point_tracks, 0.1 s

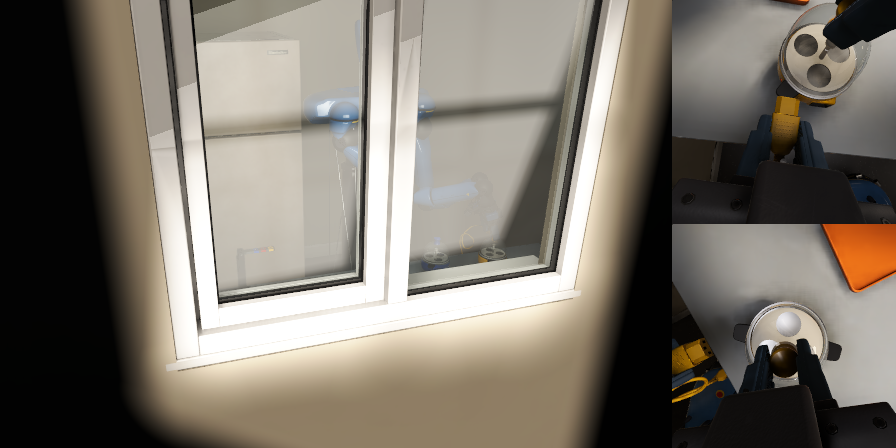R 673 49 2362, 31 88 37, 1 38 -92, 26. L 683 19 2485, 15 97 -20, -97 10 -24, 26. Base. Camera 1094, 0 -92 -39
0: (488.1, 209.5, 2.319)
1: (492.6, 232.5, 2.384)
2: (495.6, 236.9, 2.341)
10: (483.0, 201.4, 2.509)
11: (483.7, 227.9, 2.480)
12: (493.0, 226.8, 2.491)
base: (0.000, 0.000, 0.000)

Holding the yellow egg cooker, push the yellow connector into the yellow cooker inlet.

0: (488.2, 210.7, 2.320)
1: (493.4, 234.9, 2.373)
2: (494.7, 236.8, 2.355)
10: (483.2, 201.6, 2.509)
11: (486.5, 227.7, 2.483)
12: (490.6, 227.3, 2.488)
